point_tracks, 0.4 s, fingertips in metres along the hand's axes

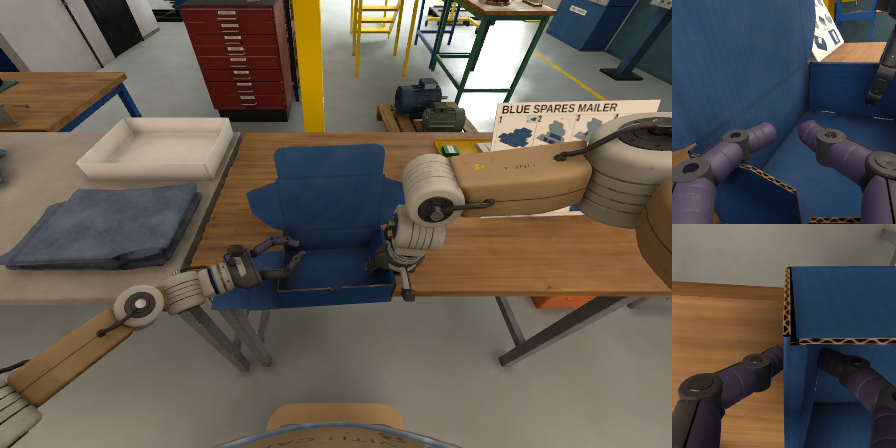R 121 111 610, 0 45 89, -100 1 -1, 17, tips 0 -5 144, 0 29 145. L -89 57 605, 86 -32 39, 50 69 -53, 15, tips 0 18 145, 0 -13 145. Base. Head 0 49. Camera 569, 0 -66 -75
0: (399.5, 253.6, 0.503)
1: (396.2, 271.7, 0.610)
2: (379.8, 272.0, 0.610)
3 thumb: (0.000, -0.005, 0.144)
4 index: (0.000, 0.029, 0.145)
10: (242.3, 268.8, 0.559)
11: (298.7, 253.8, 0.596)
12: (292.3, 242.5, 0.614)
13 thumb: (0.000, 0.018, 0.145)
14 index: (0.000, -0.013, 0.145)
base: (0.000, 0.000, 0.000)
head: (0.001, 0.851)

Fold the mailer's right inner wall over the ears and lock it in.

0: (399.2, 253.6, 0.503)
1: (392.2, 271.8, 0.610)
2: (383.4, 272.0, 0.610)
3 thumb: (0.000, 0.024, 0.125)
4 index: (0.000, -0.010, 0.129)
10: (243.2, 271.5, 0.566)
11: (299.2, 257.4, 0.602)
12: (292.1, 244.7, 0.623)
14 index: (0.000, -0.017, 0.146)
